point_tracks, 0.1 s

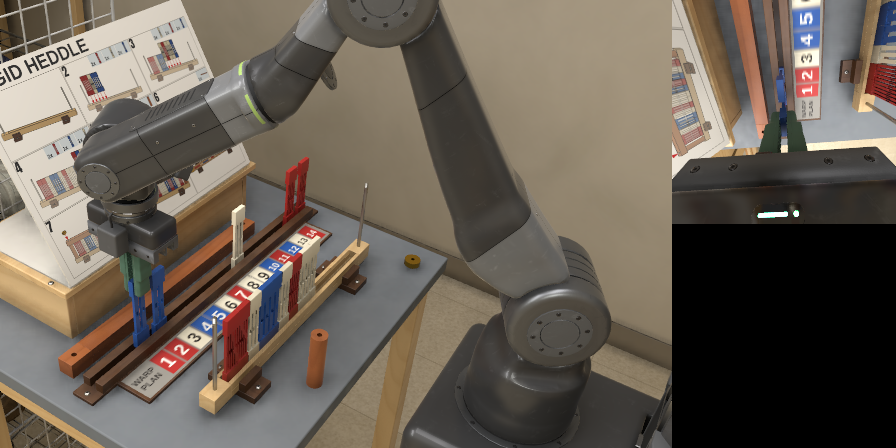R -268 80 1012, -9 81 58, 86 36 -37, 7. Base. Camera 801, 9 -81 -58
0: (130.0, 209.2, 0.943)
1: (128.5, 278.7, 1.017)
2: (143.7, 286.4, 1.007)
base: (0.000, 0.000, 0.000)

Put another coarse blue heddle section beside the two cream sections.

0: (132.0, 194.2, 0.926)
1: (132.4, 267.1, 0.999)
2: (143.9, 272.8, 0.991)
